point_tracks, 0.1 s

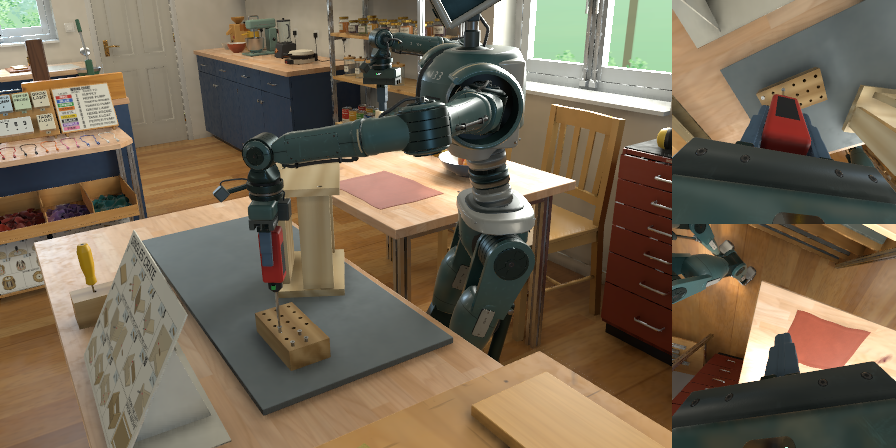R 149 -373 1972, 5 93 36, -88 -13 46, 0. L -129 60 1220, 3 93 37, 11 -37 92, 42. Base. Camera 737, -5 -93 -37
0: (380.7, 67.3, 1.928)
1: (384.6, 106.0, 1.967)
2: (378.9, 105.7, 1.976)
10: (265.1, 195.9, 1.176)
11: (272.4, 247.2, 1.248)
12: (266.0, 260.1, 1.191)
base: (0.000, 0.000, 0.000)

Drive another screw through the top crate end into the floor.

0: (380.8, 67.3, 1.928)
1: (384.7, 106.0, 1.967)
2: (379.0, 105.7, 1.977)
10: (264.5, 189.6, 1.171)
11: (271.4, 242.4, 1.239)
12: (266.0, 253.1, 1.191)
